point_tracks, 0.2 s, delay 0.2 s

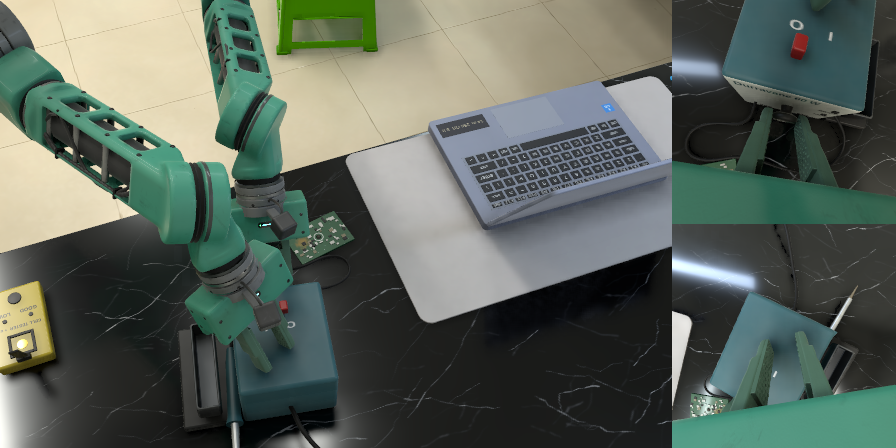R -72 160 896, 31 75 58, -64 61 -45, 30. L -84 99 1008, 9 93 34, -98 14 -13, 29. Base. Camera 920, 3 -58 -82
0: (237.2, 285.5, 0.826)
1: (289.1, 341.2, 0.907)
2: (261.1, 369.8, 0.885)
10: (262.3, 212.6, 0.967)
11: (254.9, 298.3, 1.005)
12: (290.9, 292.8, 1.011)
base: (0.000, 0.000, 0.000)

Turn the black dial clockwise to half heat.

0: (236.8, 288.6, 0.835)
1: (287.6, 342.8, 0.917)
2: (259.8, 371.4, 0.894)
10: (239.6, 217.0, 0.968)
11: (259.4, 299.1, 1.011)
12: (287.6, 290.1, 1.005)
